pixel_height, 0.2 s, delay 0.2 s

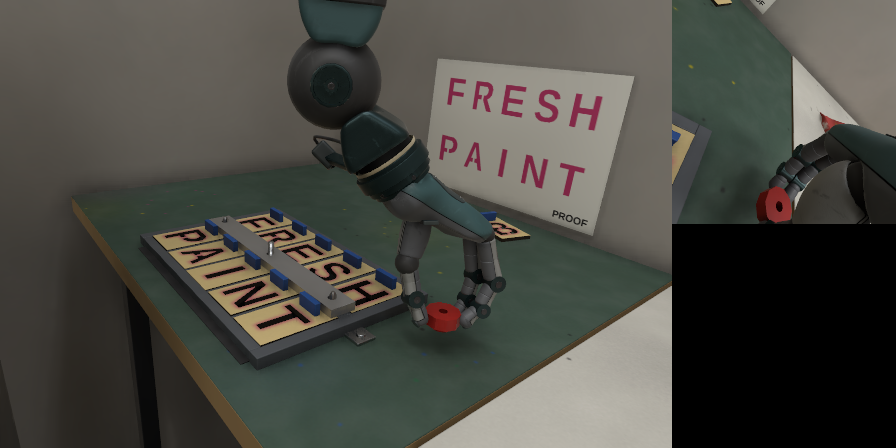R 116 241 408, 3 98 -18, 98 0 18, 27, tips 15 25 124, 23 67 125, 7 67 125. Base. Camera 285, 2 36 93, 100 -5 0

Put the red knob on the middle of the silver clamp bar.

R439308044500499500485t500513497i499494498m500494498 B500500500
